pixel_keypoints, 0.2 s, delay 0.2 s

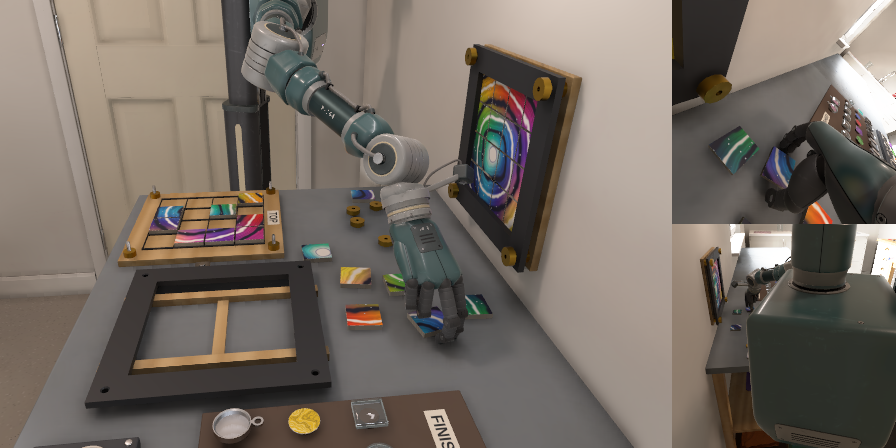R 134 129 713, -1 89 45, 36 42 -83, 62, tips 15 8 124, 23 85 125, 6 85 125, -10 41 66, -21 39 60. Base. Camera 452, 2 -89 -46

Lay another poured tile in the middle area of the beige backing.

R603525502583618492606658513t501515499i500492500m500492500r500500498l500500498 B500500500
